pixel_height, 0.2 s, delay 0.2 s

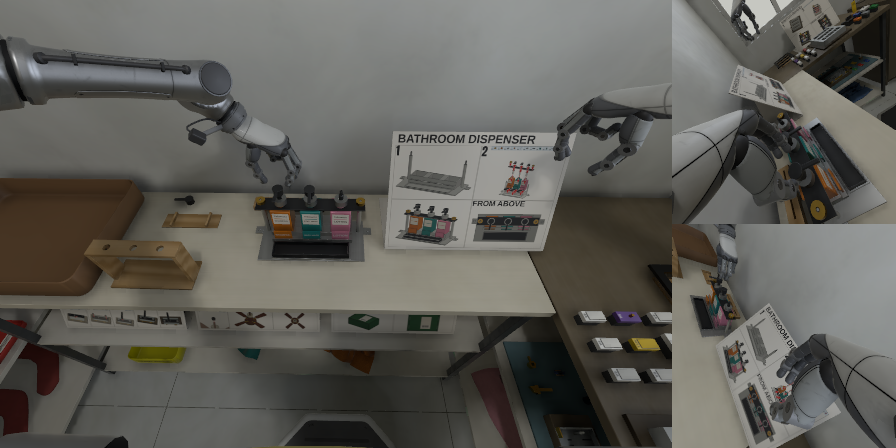R 423 326 409, 0 100 0, -55 0 83, 36, tips 14 24 134, 26 77 136, 7 77 135, -11 43 71. L -140 463 510, 0 100 0, -100 0 -2, 40, tips 14 -23 134, 26 -78 136, 7 -79 135, -11 -43 71. Base. Head 1 51. Camera 653, 0 78 63, 100 0 0

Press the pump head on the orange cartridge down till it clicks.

R579158327500500500501t500501500i500500500m501499500r500500500 L277185167500500500501t500500500i500501500r500500500 B500500500
